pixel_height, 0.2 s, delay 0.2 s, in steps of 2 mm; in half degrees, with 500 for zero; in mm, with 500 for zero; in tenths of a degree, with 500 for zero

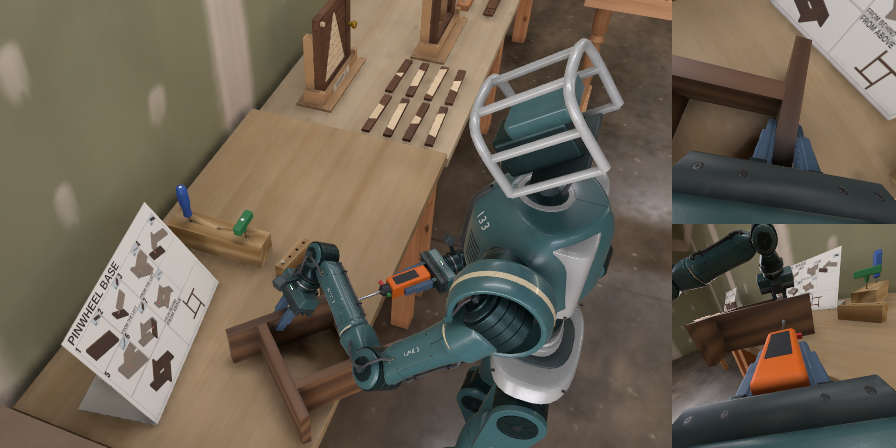R 146 1386 1166, -91 1 -41, -41 0 91, 42. L -159 1354 1028, -52 83 -22, -41 -1 91, 22. Base. Camera 2240, -1 71 71, 100 2 0

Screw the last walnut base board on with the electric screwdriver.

R399284427500500501490 L282320441502500498478 B500500500
